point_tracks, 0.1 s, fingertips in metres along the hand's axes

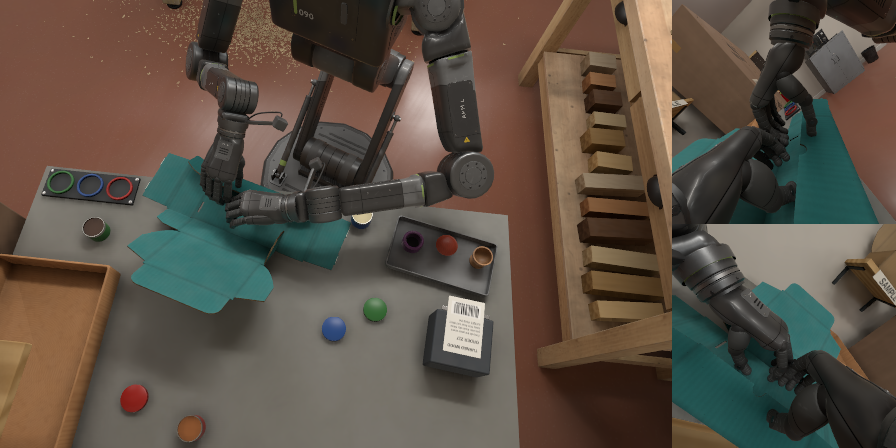R -239 -74 1057, -10 56 83, -29 78 -56, 36, tips 17 20 124, 20 70 125, 4 71 125, -12 72 122, -27 74 109. L -207 -23 1062, -47 30 83, 88 27 40, 30, tips 14 -27 124, 21 -71 125, 4 -72 125, -12 -73 121, -27 -75 109. Base. Camera 1009, 4 -38 -92
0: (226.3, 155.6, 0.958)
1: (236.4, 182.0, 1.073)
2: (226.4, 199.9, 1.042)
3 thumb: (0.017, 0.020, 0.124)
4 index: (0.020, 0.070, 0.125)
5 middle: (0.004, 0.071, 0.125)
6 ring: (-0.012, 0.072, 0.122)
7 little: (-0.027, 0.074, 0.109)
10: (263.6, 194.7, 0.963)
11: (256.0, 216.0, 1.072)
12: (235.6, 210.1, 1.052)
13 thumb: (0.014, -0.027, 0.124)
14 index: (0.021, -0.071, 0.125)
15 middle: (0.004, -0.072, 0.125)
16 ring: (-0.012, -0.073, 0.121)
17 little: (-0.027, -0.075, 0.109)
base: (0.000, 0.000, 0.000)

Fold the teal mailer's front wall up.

0: (225.4, 162.0, 0.974)
1: (233.4, 189.1, 1.085)
2: (226.1, 202.3, 1.062)
3 thumb: (0.012, 0.031, 0.123)
4 index: (0.021, 0.071, 0.125)
7 little: (-0.027, 0.073, 0.109)
10: (264.5, 196.5, 0.975)
11: (263.9, 218.7, 1.091)
12: (231.0, 209.3, 1.059)
13 thumb: (0.019, 0.004, 0.125)
14 index: (0.021, -0.072, 0.125)
16 ring: (-0.013, -0.073, 0.121)
